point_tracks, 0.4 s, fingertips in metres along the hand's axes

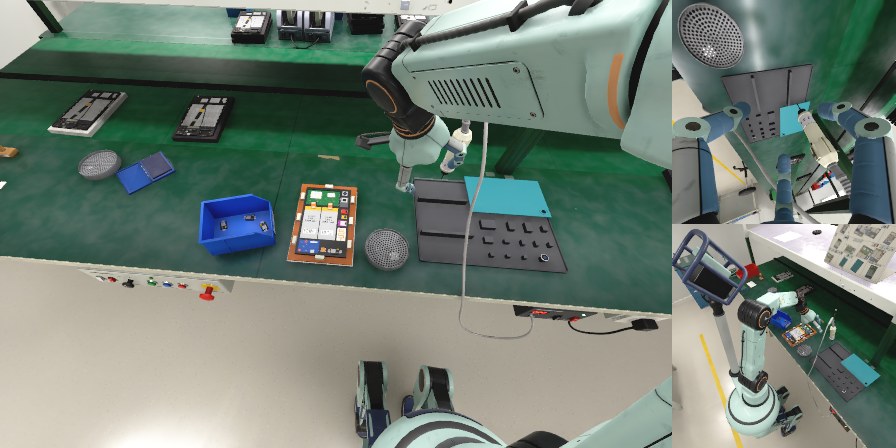R 173 -114 542, 38 24 89, 52 -85 1, 85, tips 0 -51 147, 44 26 147, -44 26 147. Base. Head 5 58. Camera 636, 0 -53 -85
0: (415.7, 132.4, 0.435)
1: (408.9, 187.9, 0.541)
2: (436.7, 142.3, 0.542)
3 thumb: (0.000, -0.051, 0.147)
4 index: (0.044, 0.026, 0.147)
5 middle: (-0.044, 0.026, 0.147)
base: (0.000, 0.000, 0.000)
head: (0.086, 1.012)

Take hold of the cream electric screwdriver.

0: (438.0, 119.7, 0.460)
1: (427.6, 175.1, 0.566)
2: (455.0, 131.3, 0.566)
3 thumb: (0.000, -0.051, 0.146)
